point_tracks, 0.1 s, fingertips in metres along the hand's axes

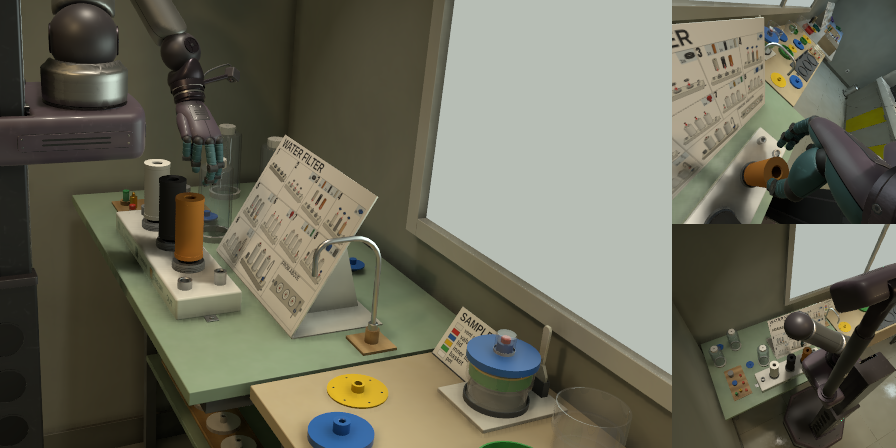R -255 -98 1629, -14 90 41, 53 42 -74, 49, tips 15 11 124, 24 72 126, 6 77 125, -10 40 66, -21 39 59. Base. Camera 744, 8 -93 -35
0: (207.8, 112.8, 1.581)
1: (195.7, 165.7, 1.655)
2: (210.4, 179.1, 1.604)
3 thumb: (0.015, 0.011, 0.124)
4 index: (0.024, 0.072, 0.126)
5 middle: (0.006, 0.077, 0.125)
6 ring: (-0.010, 0.040, 0.066)
7 little: (-0.021, 0.039, 0.059)
base: (0.000, 0.000, 0.000)

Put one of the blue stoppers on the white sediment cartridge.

0: (233.5, 91.6, 1.572)
1: (211.6, 143.4, 1.639)
2: (231.3, 155.5, 1.613)
3 thumb: (0.016, 0.024, 0.123)
4 index: (0.023, 0.067, 0.125)
5 middle: (0.006, 0.071, 0.124)
6 ring: (-0.010, 0.041, 0.064)
7 little: (-0.021, 0.039, 0.057)
